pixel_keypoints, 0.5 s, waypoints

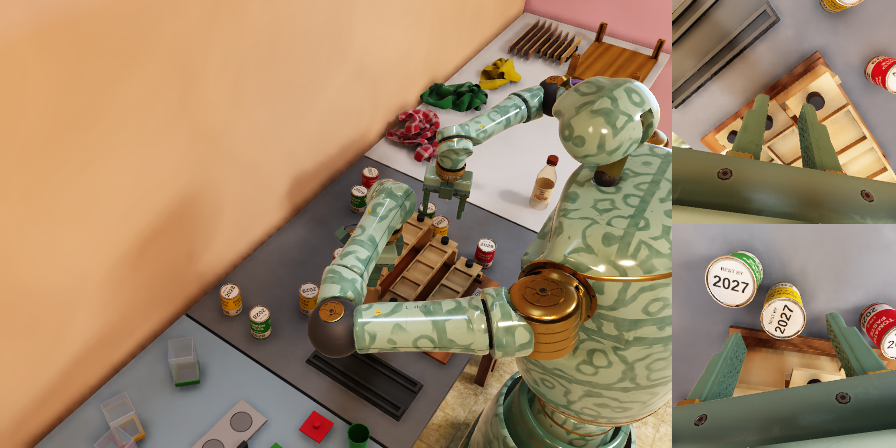R 264 -33 1534, -1 72 70, 97 16 -15, 73. L 74 107 1294, -14 71 69, -7 -70 71, 28. Base. Camera 1142, 2 -72 -70

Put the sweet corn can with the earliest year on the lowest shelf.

R611424502587476502621484502 L464525532448553541441601517
